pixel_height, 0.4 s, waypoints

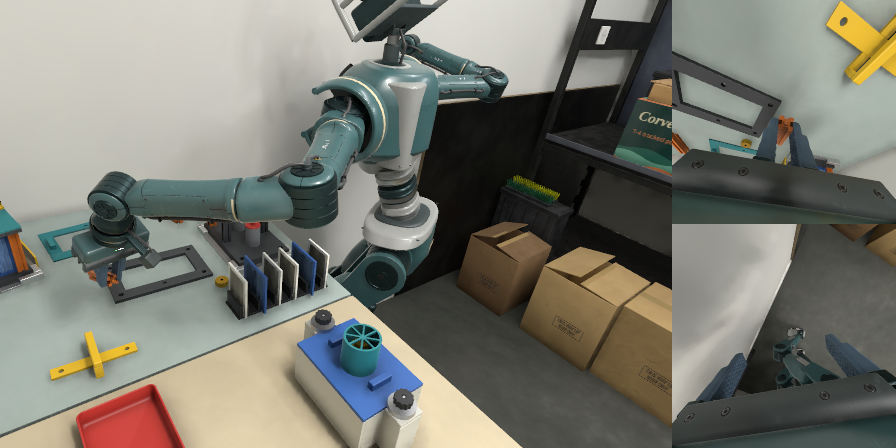R 263 396 1575, 0 100 0, 98 0 -22, 110. L -364 534 669, -28 93 23, -64 0 -77, 17. Base. Camera 613, 5 49 87, 99 -11 0

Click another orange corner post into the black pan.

L139256105482463470483
